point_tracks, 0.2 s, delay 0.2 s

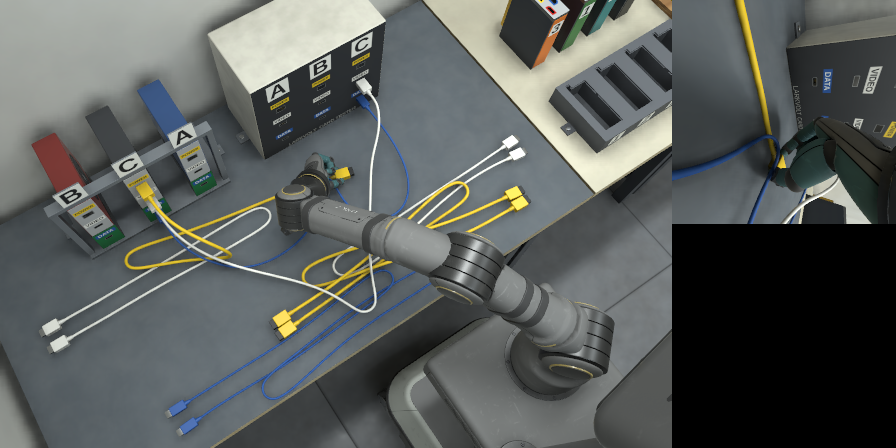R 2 -95 1246, 61 10 79, -33 -87 36, 6, tips 11 27 104, 13 54 105, 5 37 58. Base. Camera 1127, 0 -38 -92
0: (296.4, 164.5, 1.151)
1: (338.4, 180.2, 1.241)
2: (334.0, 169.2, 1.251)
3: (0.011, 0.027, 0.104)
4: (0.013, 0.054, 0.105)
5: (0.005, 0.037, 0.058)
base: (0.000, 0.000, 0.000)

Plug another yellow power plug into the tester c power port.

0: (296.5, 163.1, 1.147)
1: (338.1, 177.8, 1.239)
2: (334.7, 169.2, 1.246)
3: (0.016, 0.055, 0.092)
4: (0.018, 0.026, 0.092)
5: (0.005, 0.037, 0.054)
